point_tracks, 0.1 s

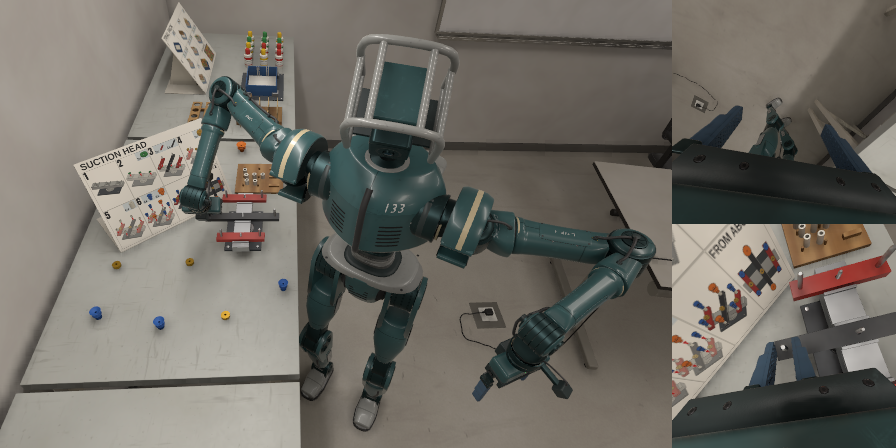R -412 -41 1413, -8 15 99, 100 2 8, 22. L 352 342 930, -7 69 72, -91 24 -33, 110. Base. Camera 1970, 7 -69 -72
0: (199.8, 202.9, 1.295)
1: (201.5, 210.1, 1.412)
2: (214.7, 210.4, 1.415)
10: (521.1, 356.5, 0.844)
11: (475.2, 394.4, 0.909)
12: (523.1, 372.2, 0.952)
base: (0.000, 0.000, 0.000)

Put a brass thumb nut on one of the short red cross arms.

0: (198.4, 196.6, 1.276)
1: (198.1, 204.3, 1.392)
2: (215.9, 204.7, 1.397)
10: (521.2, 356.5, 0.844)
11: (475.3, 394.4, 0.909)
12: (523.1, 372.2, 0.952)
